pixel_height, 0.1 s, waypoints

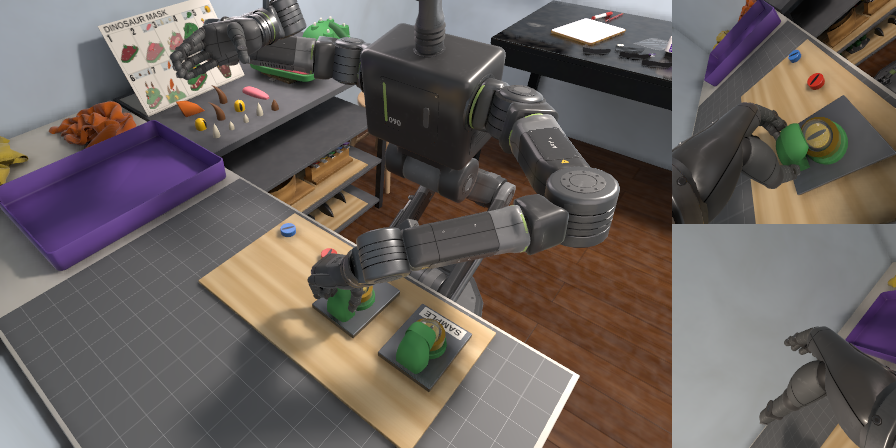R -220 298 761, -4 10 -99, -100 1 4, 96, tips 15 -12 123, 21 106 124, 4 106 125, -13 107 122, -28 104 102. L -8 672 543, 1 100 1, 75 0 -66, 41, tips 15 -16 124, 24 -73 125, 6 -71 125, -10 -43 56, -22 -42 51. Base. Camera 733, -1 67 75, 100 2 0

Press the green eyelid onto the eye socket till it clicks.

R209058435 L339300049500500499486t504463489i498519495m499518494r500500500l500500500 B500500500
